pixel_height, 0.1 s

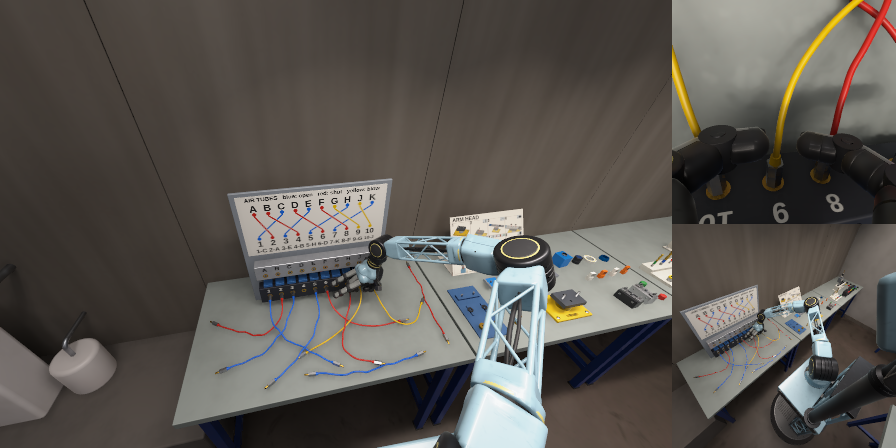R 108 931 787, -26 97 4, -94 -24 -24, 21, tips 0 -24 158, 30 124 157, 0 20 160, -30 124 157. Base. Head -9 36. Camera 1005, 0 58 81, 100 0 0

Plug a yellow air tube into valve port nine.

R365290094499519500504t500496502i500500500m500500500r500501500 B500500500 E499500
